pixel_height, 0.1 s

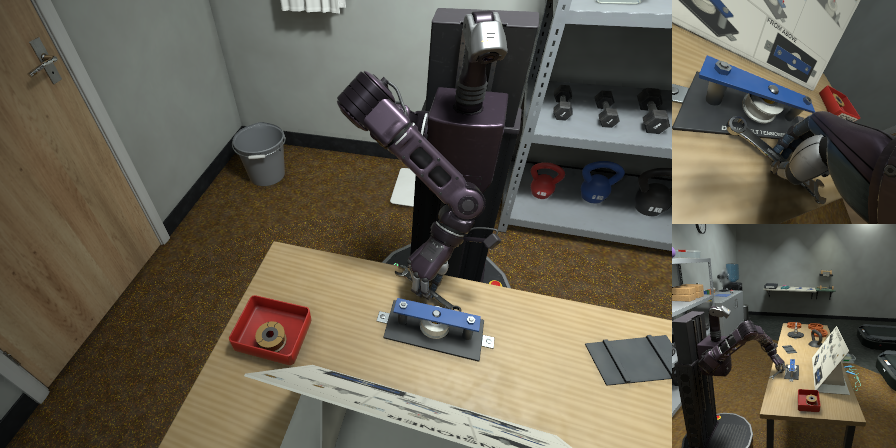R 136 753 540, 4 100 -3, -80 1 -59, 8, tips 12 29 104, 20 49 106, 6 50 105, -8 34 51, -18 33 45. Base. Camera 771, -5 71 70, 100 8 0

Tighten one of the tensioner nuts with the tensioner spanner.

R430283041500500500492t503520492i499490496m499493497r500500499l500500499 B500500500
